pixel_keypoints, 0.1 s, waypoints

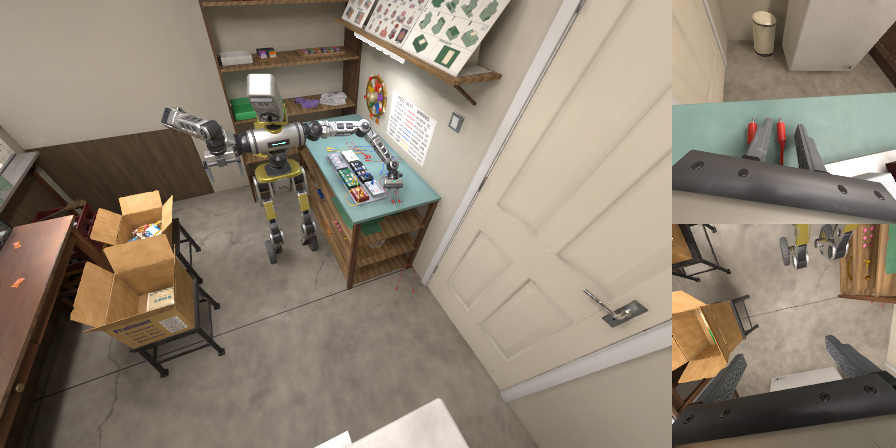R -466 -205 1114, -2 68 73, 92 -27 27, 110. L 352 -149 1586, 3 100 -4, -100 2 -5, 32. Base. Camera 1882, 2 -68 -73

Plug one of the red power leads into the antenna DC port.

R383391501 L556434503552463504560463504 B500500500
